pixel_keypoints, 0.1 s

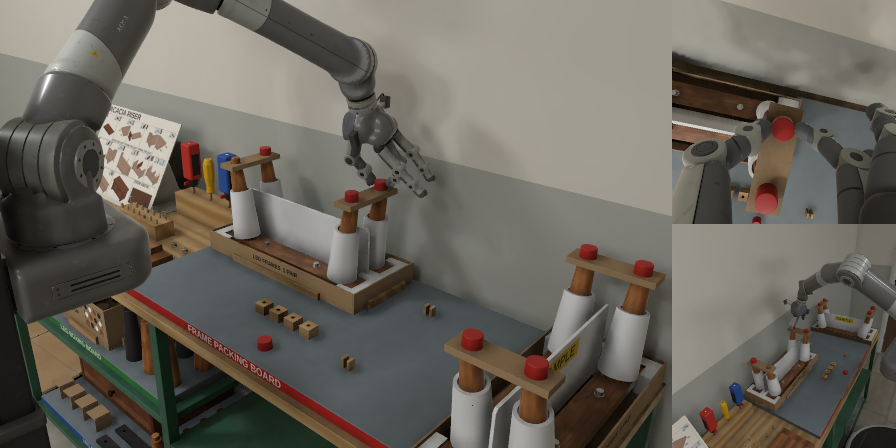R 97 -101 1398, 24 76 60, 84 15 -53, 26, tips 0 -27 176, 30 102 172, 0 23 177, -30 112 168. Base. Camera 1515, 0 -92 -39

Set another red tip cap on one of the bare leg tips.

R532360500533428501553432499t500497500i500500500m500503500r500500500 B500500500
